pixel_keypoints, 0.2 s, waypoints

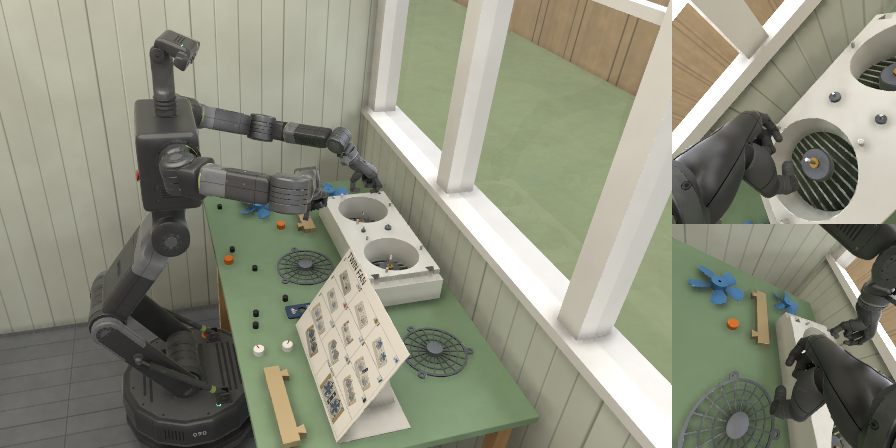R -88 -29 1961, -6 84 54, 23 -52 82, 20, tips 17 22 106, 17 71 108, 6 43 74, -10 40 66, -22 39 60. L 102 -109 2108, -6 84 54, -100 -4 -6, 20, tips 17 -23 106, 17 -71 108, 6 -44 74, -10 -40 66, -22 -39 60. Base. Camera 2006, 6 -84 -54

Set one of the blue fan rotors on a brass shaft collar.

R474438500471491498474480502t500500500i500500500m500500500r500500499l500500500 L531408500520453500534453500t500502504i500497505m500500504r500500500l500500500 B500500500
